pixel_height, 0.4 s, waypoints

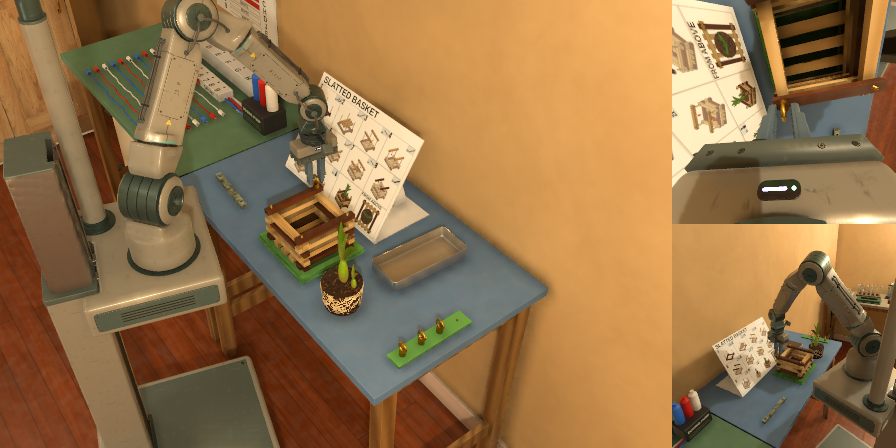R -70 1148 1469, 1 100 0, -87 1 -49, 20. Base. Camera 1298, -1 66 75, 100 2 0

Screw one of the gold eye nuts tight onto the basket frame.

R315177149500505500523 B500500500
